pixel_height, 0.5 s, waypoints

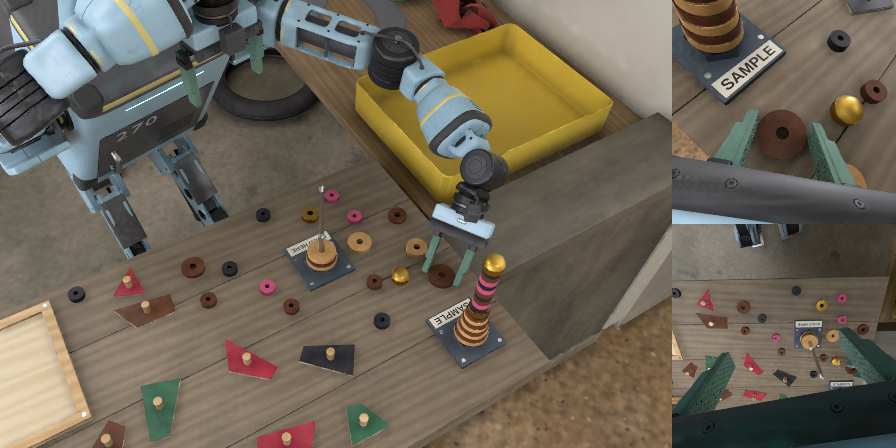R -165 659 819, 0 100 0, 74 0 67, 110. L 214 1015 700, -33 72 -61, -88 0 48, 53. Base. Camera 1033, 1 78 63, 100 -1 0

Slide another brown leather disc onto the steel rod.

R225080374 L442266037500500500488 B500500500
